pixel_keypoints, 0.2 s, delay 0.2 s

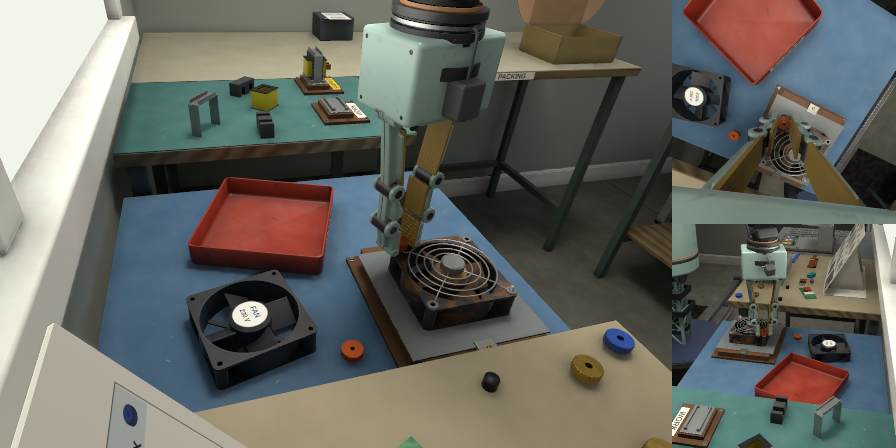R 82 8 563, -6 81 58, 82 -29 49, 24. Camera 413, 6 -82 -57

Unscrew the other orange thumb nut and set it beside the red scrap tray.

R578374498560518488565493505
